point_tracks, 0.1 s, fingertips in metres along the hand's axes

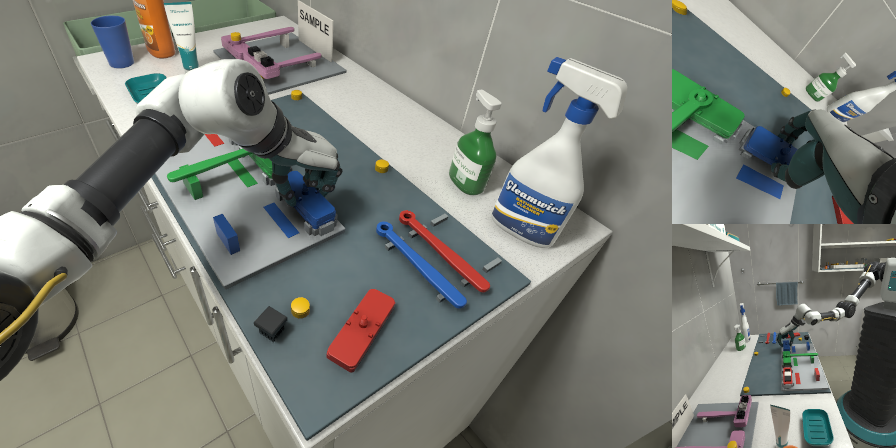R -48 -47 644, -4 70 71, 83 -37 41, 32, tips 14 24 124, 24 71 125, 6 72 125, -10 43 56, -22 42 50. Base. Camera 485, 4 -70 -71
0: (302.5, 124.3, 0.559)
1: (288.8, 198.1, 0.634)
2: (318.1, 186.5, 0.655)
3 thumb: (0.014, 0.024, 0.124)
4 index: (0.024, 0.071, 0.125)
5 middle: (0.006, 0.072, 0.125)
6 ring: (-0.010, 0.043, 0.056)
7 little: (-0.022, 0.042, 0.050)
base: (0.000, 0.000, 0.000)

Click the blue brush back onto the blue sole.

0: (302.9, 116.4, 0.551)
1: (293.4, 190.4, 0.628)
2: (314.5, 182.2, 0.644)
3 thumb: (0.019, 0.064, 0.107)
4 index: (0.021, 0.050, 0.119)
5 middle: (0.005, 0.051, 0.118)
7 little: (-0.021, 0.041, 0.051)
